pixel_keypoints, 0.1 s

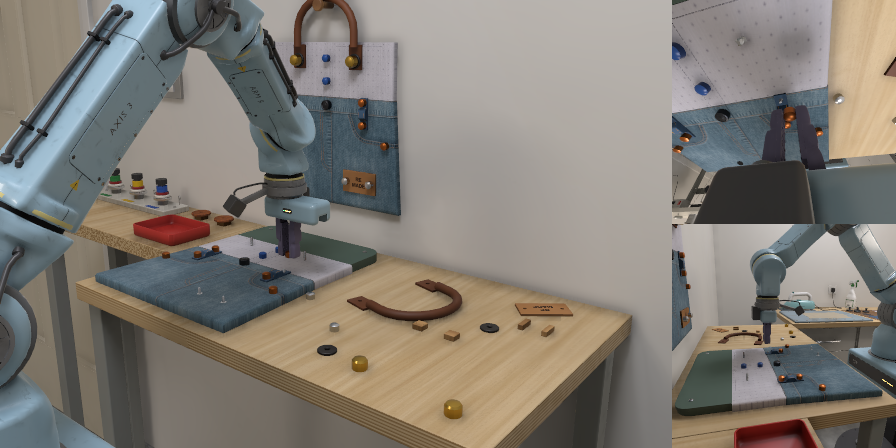R -80 38 1097, 1 96 27, 78 16 -60, 12. Camera 393, -1 -96 -27

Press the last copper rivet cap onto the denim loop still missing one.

R443432508440538504449542511
